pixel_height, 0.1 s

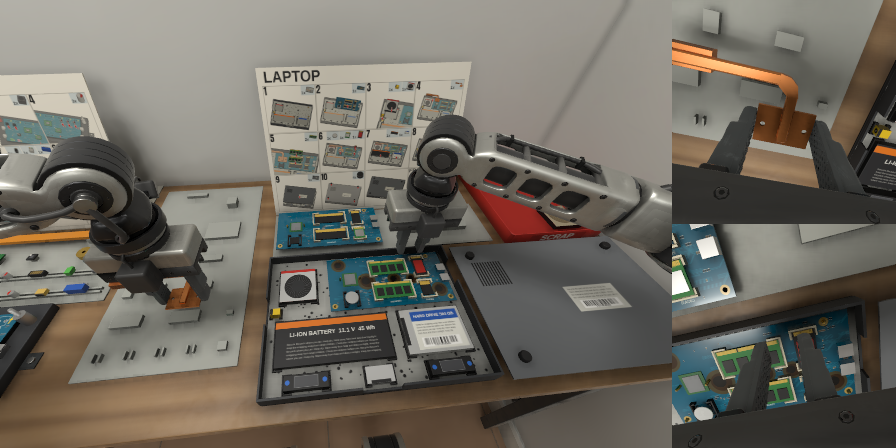R 137 381 316, 0 100 6, 100 0 9, 25. L -228 357 204, 0 100 0, 99 0 10, 48. Base. Head -6 46. Camera 441, 0 72 70, 100 0 0

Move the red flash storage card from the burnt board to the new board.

R420254052494500499500 L183292084500500500494 B500500500 E501500
